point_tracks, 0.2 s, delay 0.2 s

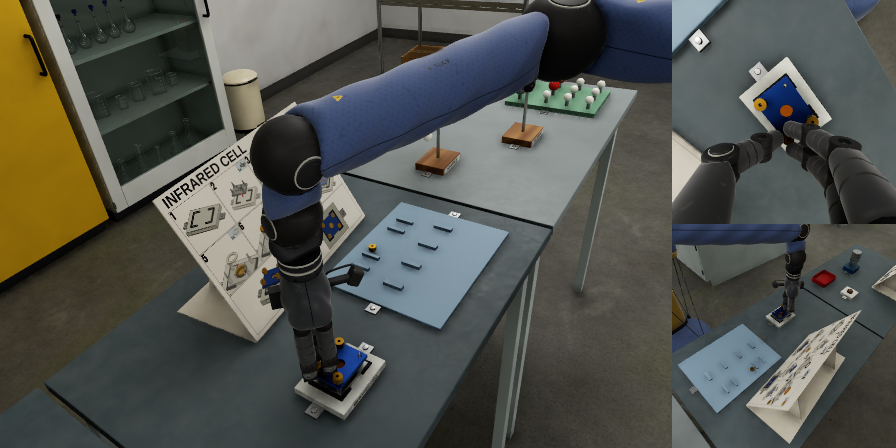R -31 205 819, 9 82 57, 22 54 -81, 1, tips 0 -12 176, 15 8 177, -15 14 179. Camera 684, -10 -82 -57
0: (305.5, 299.1, 0.751)
1: (313.8, 351.7, 0.827)
2: (316.4, 361.7, 0.811)
3: (0.000, -0.012, 0.176)
4: (0.015, 0.008, 0.177)
5: (-0.015, 0.014, 0.179)

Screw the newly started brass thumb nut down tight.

0: (307.4, 299.0, 0.750)
1: (320.5, 351.9, 0.825)
2: (313.4, 361.0, 0.812)
3: (0.000, -0.009, 0.175)
4: (0.015, 0.007, 0.176)
5: (-0.015, 0.008, 0.177)
